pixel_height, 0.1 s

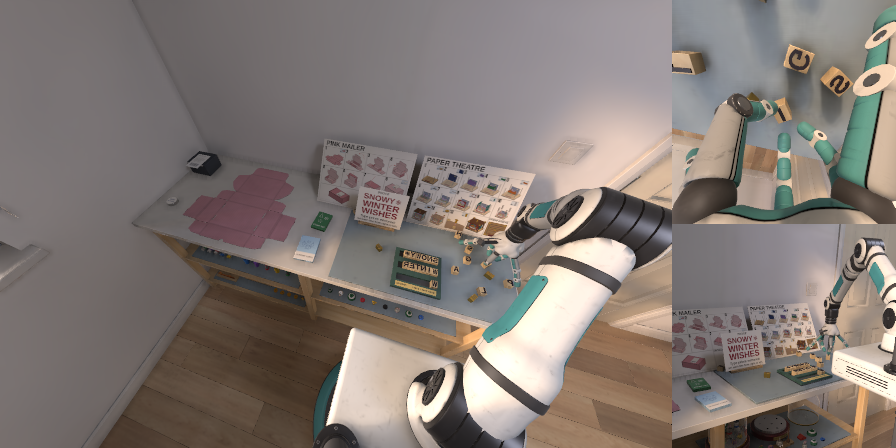R 604 770 438, 0 100 0, 80 0 60, 36, tips 0 -26 147, 113 -37 129, 15 21 147, -15 21 147, -112 -36 129. Base. Camera 828, 0 78 62, 100 0 0

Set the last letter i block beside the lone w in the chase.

R489259051500500500501i500500500m500500500r500499500l500500500
